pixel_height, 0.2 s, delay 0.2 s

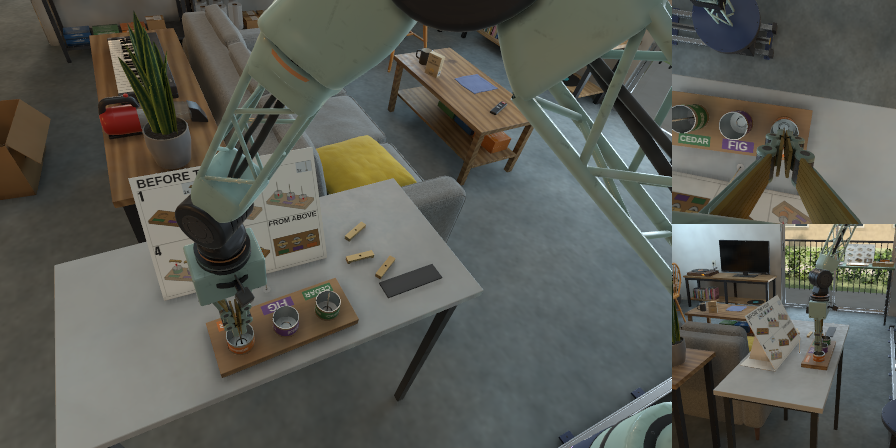R -142 776 416, 0 100 0, -90 0 -43, 2. Base. Camera 872, 6 73 68, 100 -8 0

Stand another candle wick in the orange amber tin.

R237323096500500500515 B500500500
